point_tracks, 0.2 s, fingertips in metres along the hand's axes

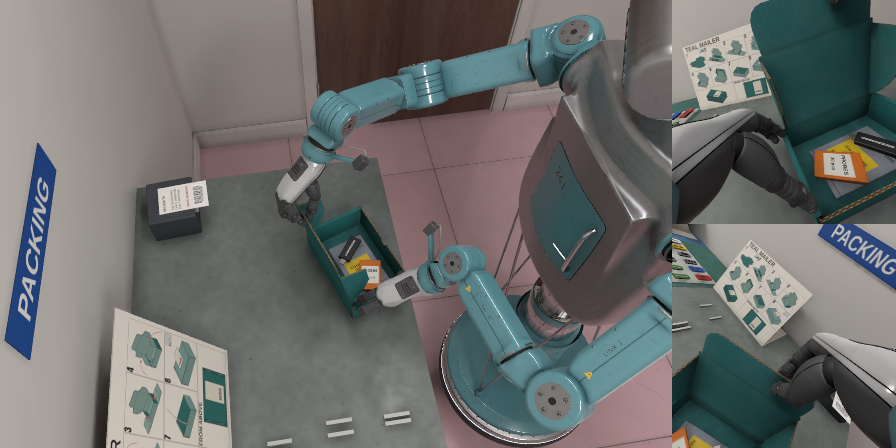R -62 -11 1173, 13 66 74, -88 42 -21, 0, tips 15 39 123, 19 51 125, 4 52 125. L 99 144 1263, -19 20 96, 86 -44 26, 93, tips 17 8 124, 22 -100 126, 4 -99 126. Base. Camera 1211, -2 -55 -84
0: (292.3, 173.3, 1.084)
1: (308.0, 215.1, 1.175)
2: (298.8, 219.4, 1.171)
3 thumb: (0.015, 0.039, 0.123)
4 index: (0.019, 0.051, 0.125)
5 middle: (0.004, 0.052, 0.125)
10: (398.4, 285.6, 1.147)
11: (403.9, 278.8, 1.277)
12: (359.2, 304.0, 1.248)
13 thumb: (0.017, 0.008, 0.124)
14 index: (0.022, -0.100, 0.126)
15 middle: (0.004, -0.099, 0.126)
base: (0.000, 0.000, 0.000)

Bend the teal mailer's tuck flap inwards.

0: (293.1, 172.3, 1.086)
1: (306.9, 215.1, 1.177)
2: (297.7, 219.1, 1.172)
3 thumb: (0.019, 0.061, 0.113)
4 index: (0.020, 0.035, 0.117)
5 middle: (0.005, 0.043, 0.121)
10: (398.1, 287.0, 1.158)
11: (401.2, 282.3, 1.286)
12: (362.8, 304.2, 1.260)
13 thumb: (0.016, -0.001, 0.126)
14 index: (0.021, -0.096, 0.127)
15 middle: (0.004, -0.097, 0.126)
